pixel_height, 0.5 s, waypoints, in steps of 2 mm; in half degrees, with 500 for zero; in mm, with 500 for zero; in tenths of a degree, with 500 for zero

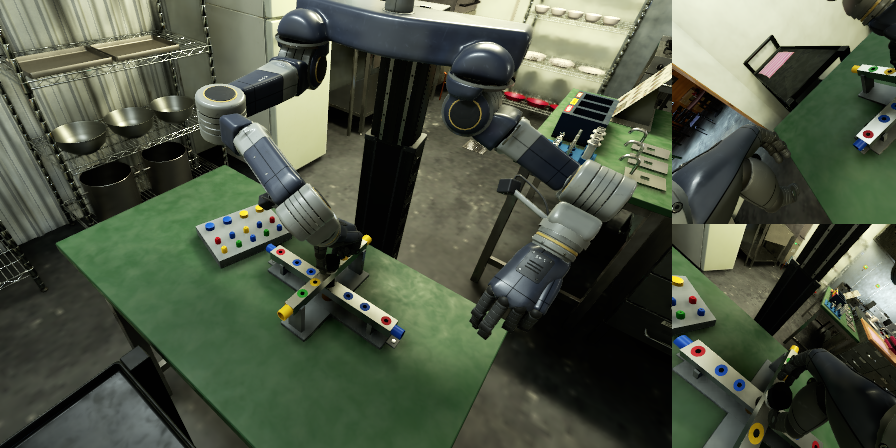R 24 551 539, 1 100 0, 53 -1 85, 42, tips 15 18 124, 24 76 126, 7 75 126, -10 41 66, -22 39 60. L 277 469 349, -1 100 0, 75 1 66, 37, tips 15 -21 125, 23 -72 125, 6 -73 125, -10 -40 66, -21 -39 60. Base. Camera 1527, 4 64 77, 100 -6 0

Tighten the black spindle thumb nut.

R330259489500453501501t500500500i500501500m500500500l500500500 L490316529t500501500i500500500m500500500r500500500l500500500 B500500500
